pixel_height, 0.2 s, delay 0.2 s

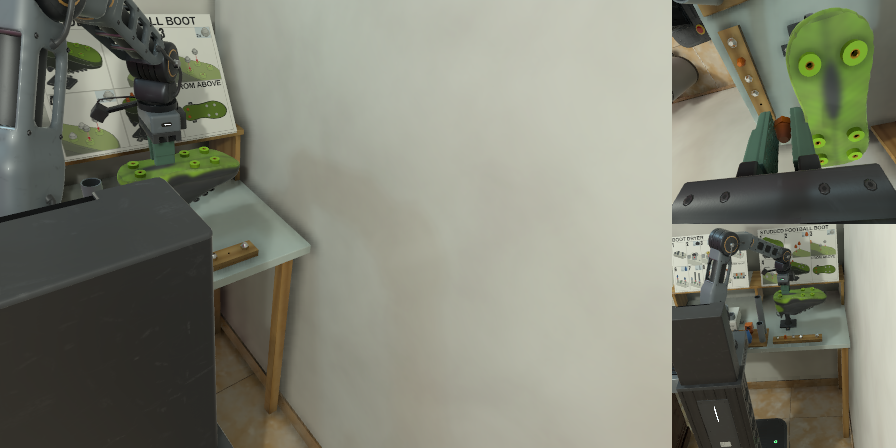R -291 443 814, 0 100 0, -57 0 83, 16. Base. Camera 689, 8 57 82, 99 -14 0

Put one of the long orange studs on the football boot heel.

R139153241500425500493 B500500500
